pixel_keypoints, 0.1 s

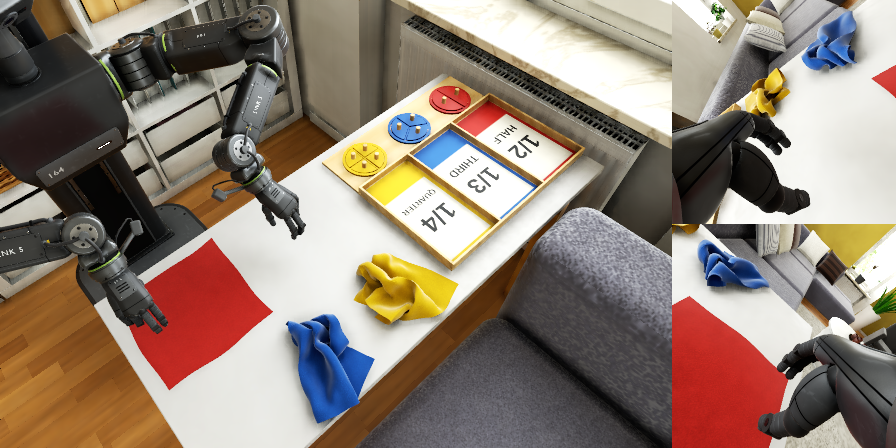R -350 171 917, 6 59 81, 63 61 -49, 49, tips 12 9 104, 20 70 106, 5 70 106, -8 34 55, -18 32 50. L -115 8 1061, 7 59 81, -85 -38 35, 49, tips 12 -9 105, 20 -70 105, 6 -70 105, -9 -34 56, -18 -33 50. Base. Camera 926, -5 -58 -81

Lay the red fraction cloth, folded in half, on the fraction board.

R286596516304620516320659514t500500500i500500500m500500500r500500500l500500500 L411476481411514486435540478t500500500i500500500m500500500r500500499l500500500 B500500500
